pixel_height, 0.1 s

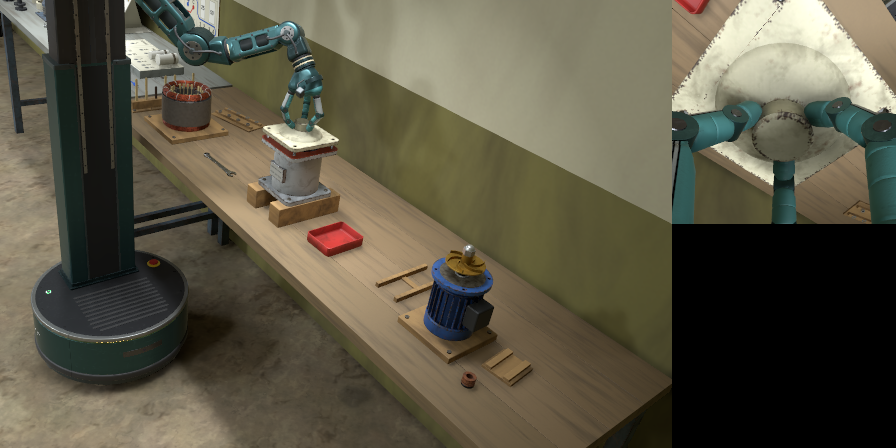R 0 715 1742, 0 100 -1, -79 1 62, 39, tips 0 -28 151, 23 13 152, -25 15 151. Base. Camera 986, 7 51 86, 99 -13 0

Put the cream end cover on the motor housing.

R300123270500500500485t500535481i460477469m541476470 B500500500
